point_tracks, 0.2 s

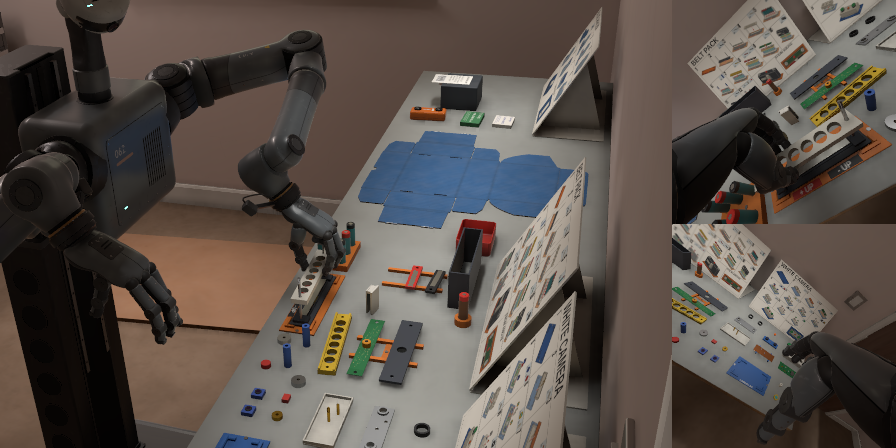R -282 128 1220, 3 88 47, 95 12 -29, 96, tips 17 -13 122, 29 106 123, 6 107 125, -18 107 121. L -38 81 1715, 4 88 47, -97 -9 25, 26, tips 17 -24 124, 25 -67 124, 6 -67 124, -14 -43 56. Base. Camera 1789, -3 -88 -47
0: (120.6, 239.8, 1.164)
1: (96.6, 308.5, 1.237)
2: (170.1, 321.3, 1.204)
3: (0.017, -0.013, 0.122)
4: (0.029, 0.106, 0.123)
5: (0.006, 0.107, 0.125)
6: (-0.018, 0.107, 0.121)
10: (312.4, 210.0, 1.659)
11: (304.3, 263.2, 1.721)
12: (326.8, 265.6, 1.709)
13: (0.017, -0.024, 0.124)
14: (0.025, -0.067, 0.124)
15: (0.006, -0.067, 0.124)
16: (-0.014, -0.043, 0.056)
base: (0.000, 0.000, 0.000)

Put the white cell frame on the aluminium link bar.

0: (120.4, 239.8, 1.164)
1: (96.5, 308.6, 1.237)
2: (169.9, 321.3, 1.204)
10: (312.7, 222.4, 1.672)
11: (308.1, 275.2, 1.732)
12: (323.5, 276.8, 1.725)
13: (0.021, -0.051, 0.116)
14: (0.024, -0.054, 0.121)
15: (0.006, -0.054, 0.119)
16: (-0.013, -0.043, 0.056)
